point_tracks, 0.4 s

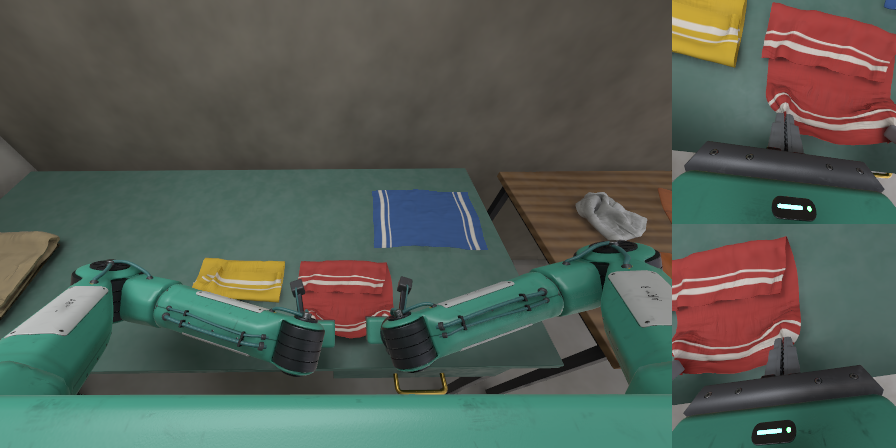R 118 236 642, 0 22 98, 100 0 0, 2. L -57 241 637, 1 23 97, 100 0 -1, 2. Base. Head 0 50. Camera 1506, 0 -64 -77
0: (395.4, 330.5, 0.525)
1: (380.0, 321.9, 0.642)
2: (389.3, 321.9, 0.642)
10: (304.9, 333.9, 0.521)
11: (315.6, 325.1, 0.637)
12: (306.3, 325.0, 0.638)
base: (0.000, 0.000, 0.000)
head: (-0.001, 0.873)

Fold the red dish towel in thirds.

0: (394.5, 299.2, 0.535)
1: (380.2, 307.3, 0.644)
2: (389.0, 307.3, 0.644)
10: (305.8, 301.5, 0.531)
11: (315.1, 309.6, 0.639)
12: (306.7, 309.5, 0.640)
base: (0.000, 0.000, -0.001)
head: (-0.001, 0.875)
